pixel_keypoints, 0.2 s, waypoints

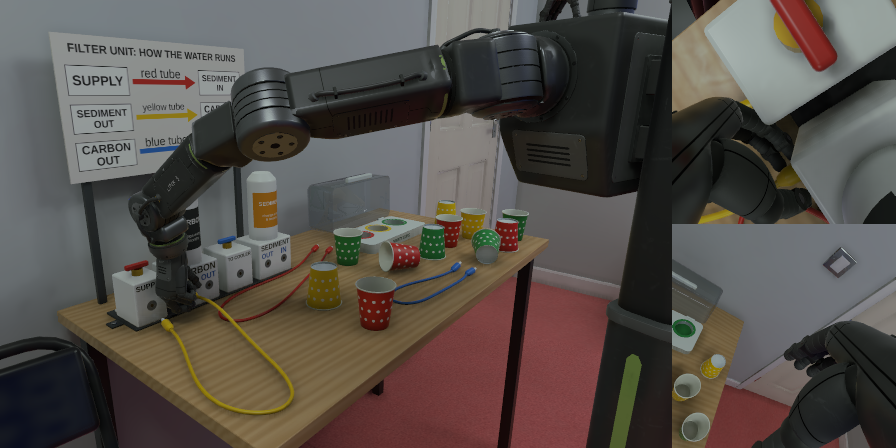R 541 -481 1154, -1 96 27, -55 -23 81, 81, tips 13 -10 103, 18 89 104, 3 90 105, -11 90 102, -24 88 86. L -274 131 905, 37 44 82, 34 -88 33, 23, tips 13 -22 105, 21 -57 105, 5 -57 105, -9 -34 54, -18 -33 49. Base. Camera 418, 1 -96 -27

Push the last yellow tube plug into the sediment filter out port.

R727131500740200500702206500 L312567499361584500350619498t500501500i499499500m501499501r500500501l500500500 B500500500
